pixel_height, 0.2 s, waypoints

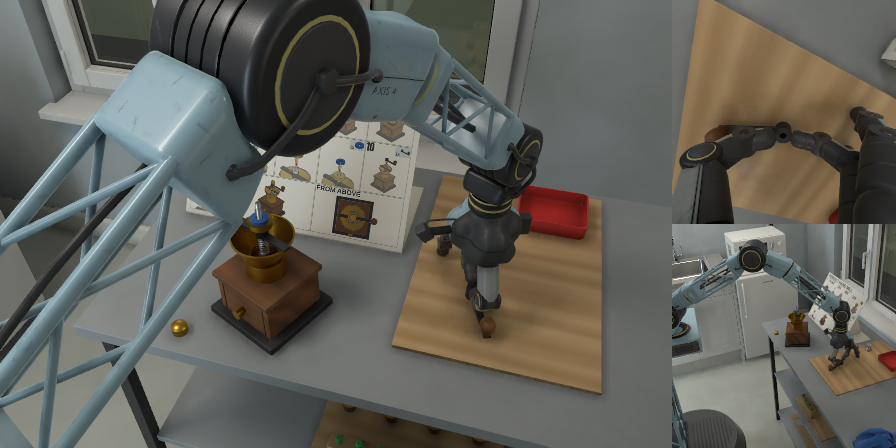R 198 744 685, 0 100 4, -7 -4 100, 17, tips 0 -22 158, 30 95 176, 0 18 160, -30 94 176. Base. Camera 769, -2 66 75, 100 3 0

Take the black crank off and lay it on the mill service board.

R472288024500500500511t500494500i500501499m500506500r500501499
